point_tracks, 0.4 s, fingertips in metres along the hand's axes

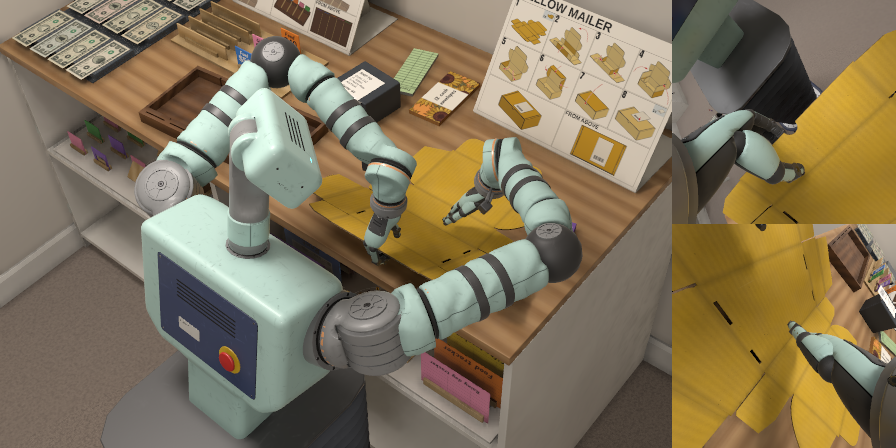R 283 14 1857, 33 79 51, -67 -18 72, 21, tips 47 87 62, 22 119 84, 5 123 92. L 101 38 1787, 39 31 87, 54 -84 6, 30, tips 13 -18 105, 18 -60 105, 4 -60 105. Base. Camera 2230, -8 -69 -72
0: (464.2, 180.0, 1.795)
1: (488.4, 232.3, 1.842)
2: (472.0, 228.3, 1.871)
3 thumb: (0.047, 0.087, 0.062)
4 index: (0.022, 0.119, 0.084)
5 middle: (0.005, 0.123, 0.092)
10: (365.5, 223.1, 1.683)
11: (396.0, 231.7, 1.788)
12: (381.6, 254.3, 1.785)
13 thumb: (0.013, -0.018, 0.105)
14 index: (0.018, -0.060, 0.105)
15 middle: (0.004, -0.060, 0.105)
base: (0.000, 0.000, 0.000)

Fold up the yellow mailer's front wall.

0: (453.6, 196.8, 1.773)
1: (478.8, 249.5, 1.819)
2: (461.4, 245.0, 1.850)
3 thumb: (0.047, 0.087, 0.063)
4 index: (0.022, 0.119, 0.083)
5 middle: (0.004, 0.129, 0.085)
10: (365.8, 223.4, 1.682)
11: (396.1, 232.1, 1.788)
12: (381.9, 254.4, 1.785)
13 thumb: (0.013, -0.017, 0.104)
15 middle: (0.004, -0.061, 0.105)
